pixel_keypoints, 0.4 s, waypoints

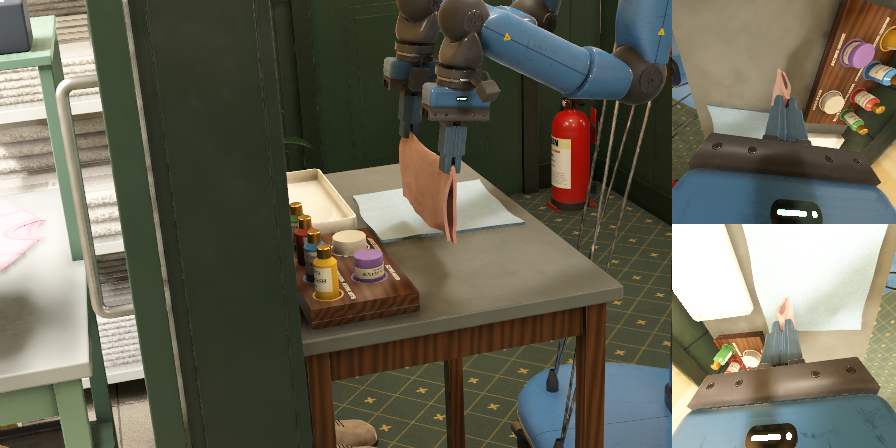R 127 -163 1791, -6 95 31, 97 -2 24, 4. L 176 -93 1593, -6 95 31, -97 2 -23, 5. Base. Camera 649, -7 -93 -35

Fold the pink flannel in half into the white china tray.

R542241546534340546544339545 L578275552568384552580384551 B500500500
